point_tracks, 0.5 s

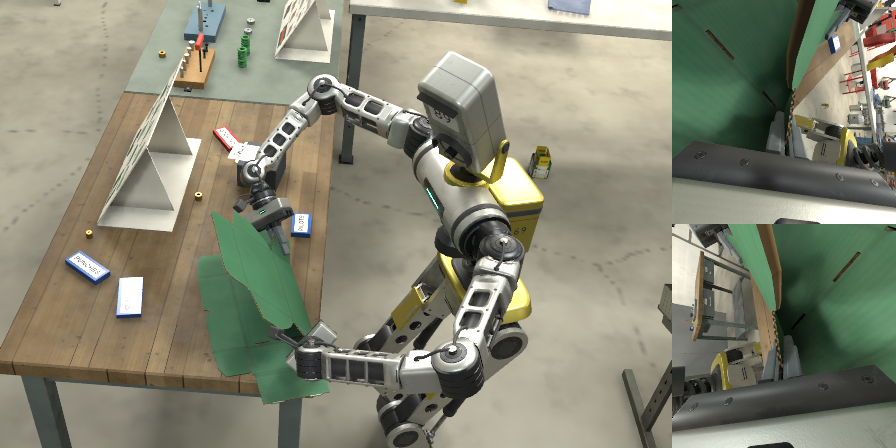R -130 67 1937, 37 92 -14, -81 39 43, 2. L -56 249 1731, -5 -9 99, 67 -74 -4, 2. Base. Camera 2199, 7 -76 -65
0: (264.7, 205.7, 1.954)
1: (285.6, 248.5, 1.932)
2: (278.6, 251.9, 1.941)
10: (310.6, 349.7, 1.612)
11: (313.1, 332.2, 1.731)
12: (306.4, 339.6, 1.732)
base: (0.000, 0.000, 0.000)

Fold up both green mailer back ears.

0: (258.2, 209.0, 1.951)
1: (282.8, 250.0, 1.931)
2: (277.7, 253.3, 1.943)
10: (302.2, 351.5, 1.614)
11: (309.7, 332.8, 1.732)
12: (305.3, 340.7, 1.735)
